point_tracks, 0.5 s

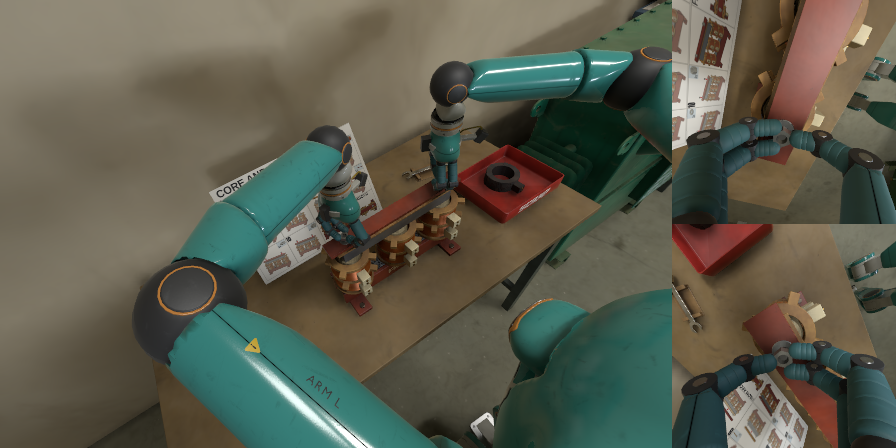R 239 -99 709, 17 61 77, 6 78 -63, 8, tips 0 -16 129, 12 13 130, -12 7 130. L 21 31 652, 14 63 77, 73 46 -51, 7, tips 0 14 129, 12 -10 130, -12 -11 130. Base. Camera 755, -16 -62 -77
0: (443.2, 138.0, 0.616)
1: (436.0, 176.5, 0.718)
2: (439.3, 184.9, 0.700)
3: (0.000, -0.016, 0.129)
4: (0.012, 0.013, 0.130)
5: (-0.012, 0.007, 0.130)
10: (336.9, 199.1, 0.560)
11: (349.5, 240.8, 0.645)
12: (339.9, 234.6, 0.659)
13: (0.000, 0.014, 0.129)
14: (0.012, -0.010, 0.130)
15: (-0.012, -0.011, 0.130)
base: (0.000, 0.000, 0.000)

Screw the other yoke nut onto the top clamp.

0: (444.3, 137.8, 0.618)
1: (441.7, 178.4, 0.713)
2: (434.6, 182.0, 0.710)
3: (0.000, -0.012, 0.127)
4: (0.012, 0.008, 0.128)
5: (-0.012, 0.005, 0.129)
10: (337.9, 199.4, 0.559)
11: (344.0, 241.8, 0.645)
12: (346.9, 234.5, 0.656)
13: (0.000, 0.012, 0.128)
14: (0.012, -0.008, 0.129)
15: (-0.012, -0.007, 0.128)
